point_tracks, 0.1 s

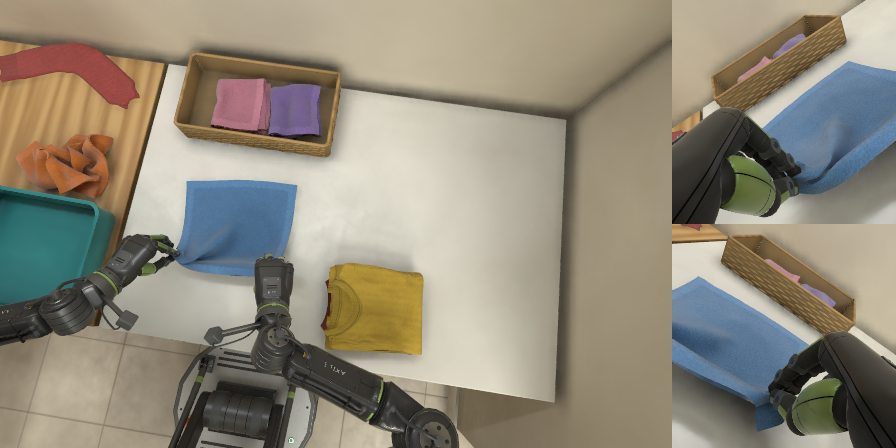R -155 104 818, -17 -3 99, 0 -100 -3, 0, tips 19 49 121, 23 58 127, 8 52 125, -13 49 122, -27 50 109. L -366 68 823, 27 5 96, -32 95 4, 0, tips 13 -37 124, 22 -51 126, 4 -51 126, -13 -47 122, -27 -49 109. Base. Camera 897, 0 -19 -98
0: (263.9, 279.4, 0.700)
1: (265.3, 274.3, 0.818)
2: (265.2, 265.3, 0.818)
3: (0.019, 0.049, 0.121)
4: (0.023, 0.058, 0.127)
5: (0.008, 0.052, 0.125)
6: (-0.013, 0.049, 0.122)
7: (-0.027, 0.050, 0.109)
10: (126.8, 255.4, 0.707)
11: (169.2, 257.9, 0.823)
12: (172.0, 249.4, 0.822)
13: (0.013, -0.037, 0.124)
14: (0.022, -0.051, 0.126)
15: (0.004, -0.051, 0.126)
16: (-0.013, -0.047, 0.122)
17: (-0.027, -0.049, 0.109)
base: (0.000, 0.000, 0.000)

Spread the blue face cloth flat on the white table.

0: (263.6, 285.8, 0.709)
1: (265.0, 281.3, 0.827)
2: (265.0, 272.3, 0.827)
3: (0.023, 0.084, 0.096)
4: (0.019, 0.028, 0.112)
5: (0.005, 0.041, 0.118)
10: (128.7, 262.4, 0.717)
11: (169.9, 265.3, 0.832)
12: (172.8, 256.9, 0.832)
13: (0.023, -0.087, 0.092)
14: (0.018, -0.021, 0.109)
15: (0.005, -0.036, 0.117)
17: (-0.028, -0.050, 0.109)
